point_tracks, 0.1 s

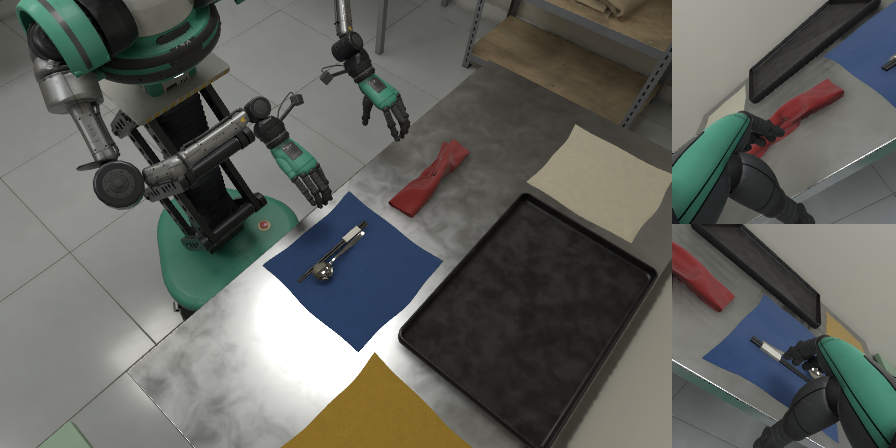R -61 -86 1232, 15 67 73, 73 43 -54, 96, tips 15 -11 124, 21 103 125, 4 104 125, -12 105 122, -28 103 103. L 119 -248 1343, 14 68 72, -72 -43 54, 96, tips 15 11 124, 21 -102 125, 4 -104 125, -12 -104 122, -27 -99 105. Base. Camera 1042, 0 -57 -82
0: (299.8, 148.2, 1.145)
1: (293.0, 177.9, 1.264)
2: (327.0, 196.9, 1.201)
3: (0.015, -0.011, 0.124)
4: (0.021, 0.103, 0.125)
5: (0.004, 0.104, 0.125)
6: (-0.012, 0.105, 0.122)
7: (-0.028, 0.103, 0.103)
10: (377.2, 87.6, 1.256)
11: (364.1, 120.5, 1.374)
12: (398.3, 135.2, 1.311)
13: (0.015, 0.011, 0.124)
14: (0.021, -0.102, 0.125)
15: (0.004, -0.104, 0.125)
16: (-0.012, -0.104, 0.122)
17: (-0.027, -0.099, 0.105)
base: (0.000, 0.000, 0.000)

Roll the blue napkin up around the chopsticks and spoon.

0: (295.0, 153.4, 1.144)
1: (289.5, 183.6, 1.262)
2: (323.1, 202.0, 1.197)
3: (0.015, -0.009, 0.125)
4: (0.021, 0.102, 0.126)
5: (0.004, 0.102, 0.125)
6: (-0.012, 0.103, 0.122)
7: (-0.028, 0.102, 0.103)
10: (372.1, 93.5, 1.253)
11: (359.9, 126.6, 1.370)
12: (393.8, 141.0, 1.306)
13: (0.015, 0.009, 0.124)
14: (0.022, -0.102, 0.125)
15: (0.004, -0.103, 0.125)
16: (-0.012, -0.102, 0.122)
17: (-0.028, -0.101, 0.104)
